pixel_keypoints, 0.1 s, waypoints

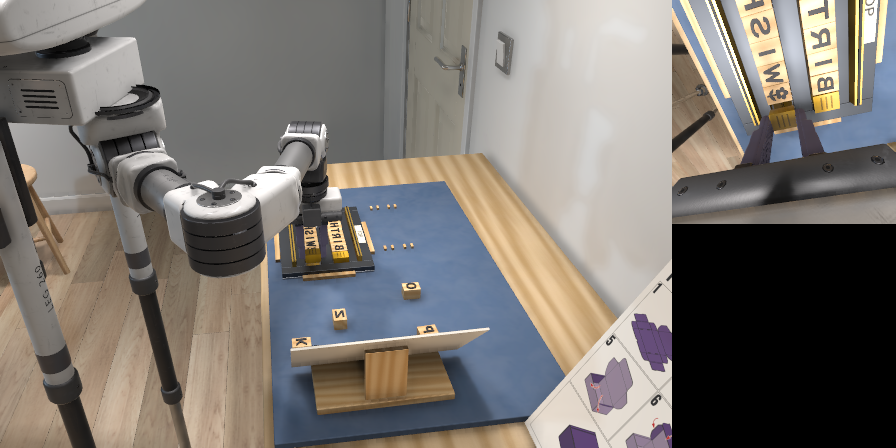R -44 50 1152, 3 86 50, 99 -8 9, 29. Base. Camera 677, -3 -86 -50

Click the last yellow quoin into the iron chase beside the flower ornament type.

R473455504471540505481539503 B500500500
